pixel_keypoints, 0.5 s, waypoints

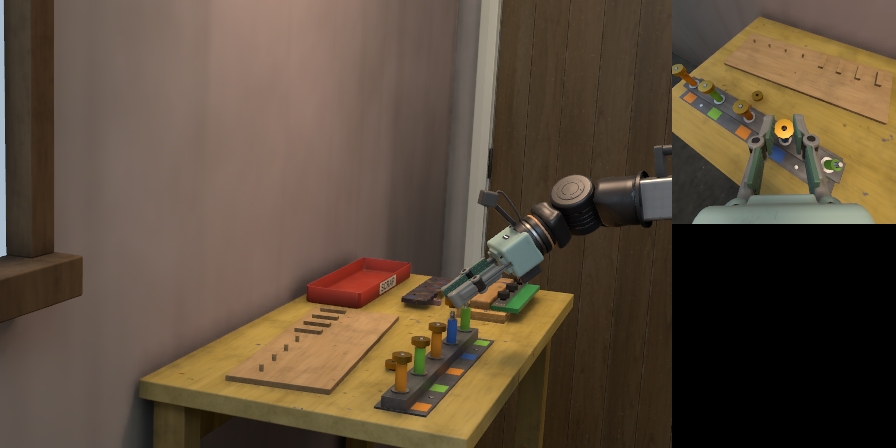R 181 105 1518, -81 58 -5, -19 -18 97, 23. Camera 1220, 4 -99 -17

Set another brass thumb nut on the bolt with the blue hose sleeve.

R681548502621620505614612499
